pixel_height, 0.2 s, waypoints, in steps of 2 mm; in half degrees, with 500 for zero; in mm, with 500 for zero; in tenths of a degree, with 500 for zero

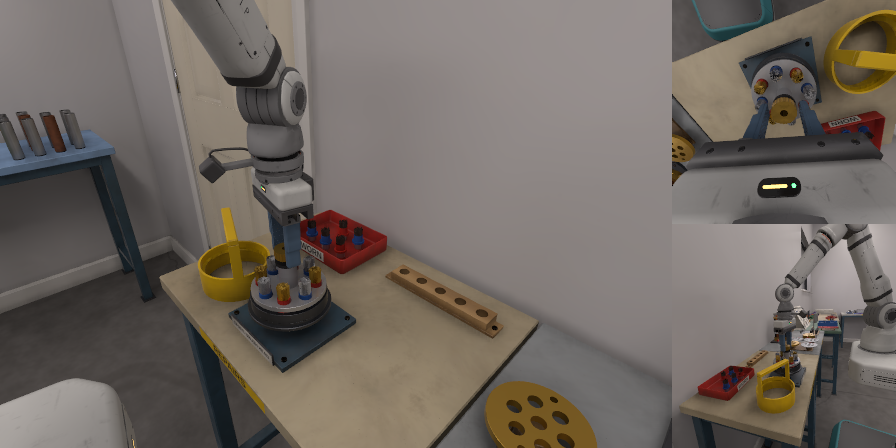R -80 303 482, 0 100 0, -50 0 87, 43. Base. Camera 1243, -1 47 88, 100 1 0

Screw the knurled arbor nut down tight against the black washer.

R285249470500474500487 B501500500
